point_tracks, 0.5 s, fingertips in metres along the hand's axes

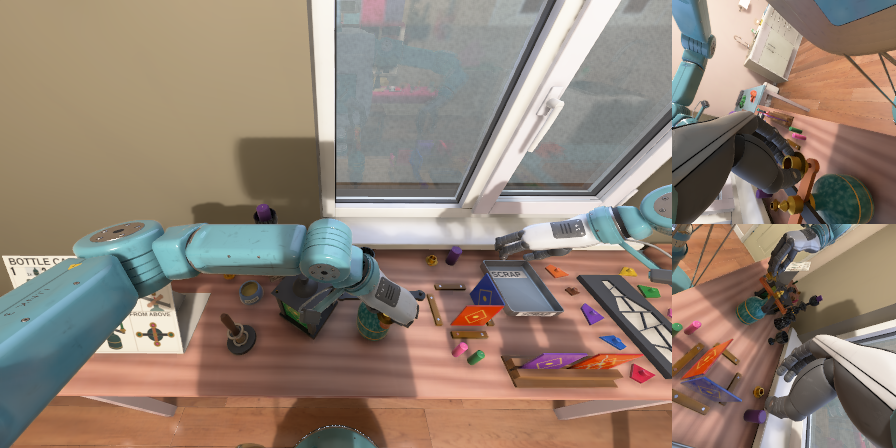R 407 70 505, 7 46 88, -98 -14 15, 35, tips 15 22 124, 21 71 125, 4 72 126. L 104 174 438, 13 49 86, -92 -27 29, 17, tips 15 -28 124, 21 -60 125, 4 -59 126. Base. Head 0 44. Camera 649, 0 -72 -69
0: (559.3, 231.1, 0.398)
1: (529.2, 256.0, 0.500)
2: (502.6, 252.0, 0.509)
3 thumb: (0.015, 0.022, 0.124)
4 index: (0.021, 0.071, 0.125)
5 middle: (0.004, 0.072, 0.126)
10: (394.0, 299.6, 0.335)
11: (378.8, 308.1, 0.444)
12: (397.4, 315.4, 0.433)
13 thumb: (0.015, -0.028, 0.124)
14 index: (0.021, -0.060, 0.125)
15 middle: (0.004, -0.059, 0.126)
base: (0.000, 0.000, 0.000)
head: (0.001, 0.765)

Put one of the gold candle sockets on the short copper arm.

0: (559.4, 231.0, 0.398)
1: (529.4, 256.0, 0.500)
2: (502.5, 252.0, 0.509)
4 index: (0.021, 0.072, 0.125)
5 middle: (0.004, 0.071, 0.125)
10: (392.8, 300.5, 0.350)
11: (382.5, 313.4, 0.453)
12: (393.0, 317.4, 0.447)
13 thumb: (0.015, -0.037, 0.122)
14 index: (0.021, -0.055, 0.124)
15 middle: (0.004, -0.055, 0.124)
